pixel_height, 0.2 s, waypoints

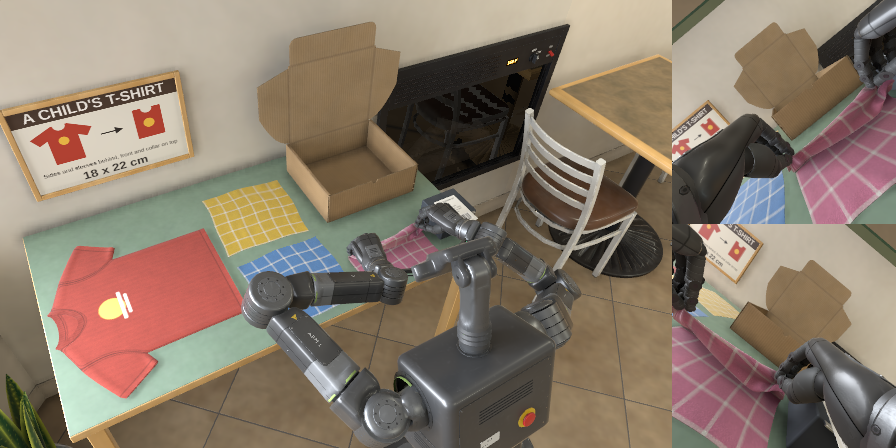R 293 1089 1082, -38 82 43, -55 -58 61, 0, tips 15 49 121, 21 55 125, 5 54 124, -12 50 122, -28 52 109. L 126 1089 978, -18 82 55, 25 58 -78, 0, tips 15 -45 124, 22 -53 127, 4 -49 125, -12 -47 122, -28 -49 109. Base. Camera 1157, 3 71 70, 100 -4 0

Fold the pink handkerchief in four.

R423230057506500505500t504521488i499485493m499493497r500500500l500500500 L366257057501500500501t504469482i497523489m501508495r500499500l500499500 B500500500
